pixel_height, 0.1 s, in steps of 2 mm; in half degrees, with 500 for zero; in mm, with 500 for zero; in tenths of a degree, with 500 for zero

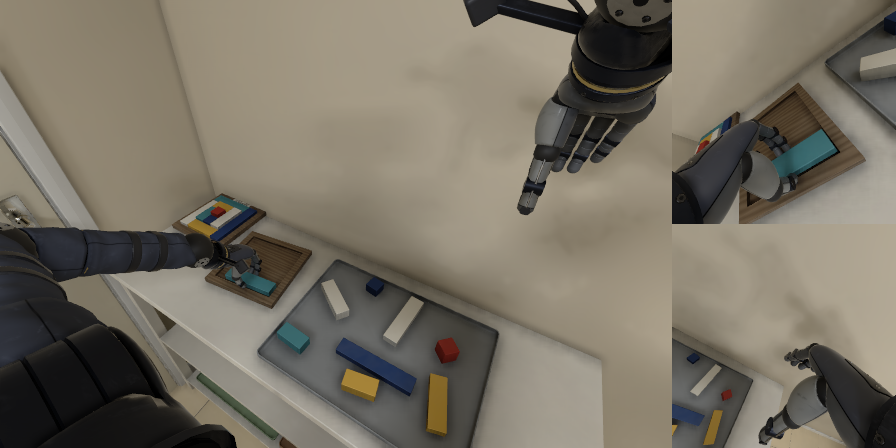R 232 189 311, 0 100 0, 60 0 80, 96, tips 15 -12 123, 21 106 124, 4 106 125, -13 107 122, -28 104 102. L -237 657 570, 1 100 1, -41 1 -91, 31, tips 15 -25 124, 23 -71 125, 6 -71 125, -10 -43 56, -22 -42 51. Base. Camera 1492, 0 63 77, 100 0 0

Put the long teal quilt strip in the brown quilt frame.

R538178651 L247277417500500500485t501490498i500505499m500505498r500500500l500500501
